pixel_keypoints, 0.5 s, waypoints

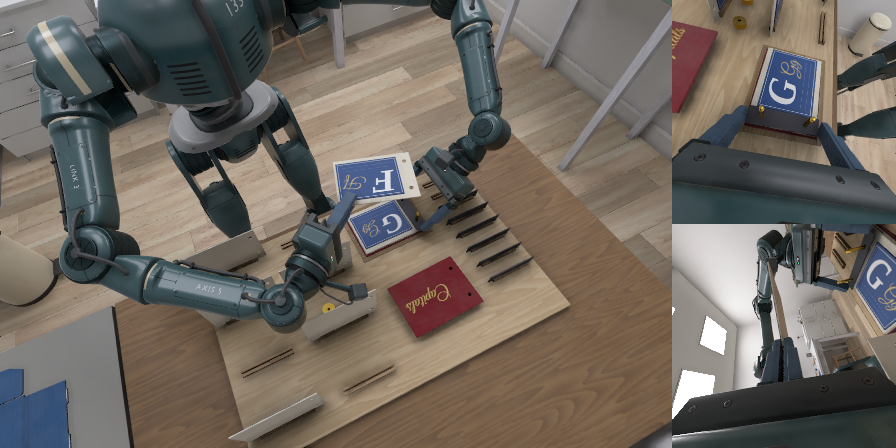R 22 -38 612, 47 -78 41, 8 50 86, 3. L 166 -38 776, -58 64 51, -42 -76 49, 99. Base. Camera 700, -8 -50 -86

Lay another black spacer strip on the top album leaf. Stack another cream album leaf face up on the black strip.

R477551500512460504512469497 L616411498561440501592506494 B500500500
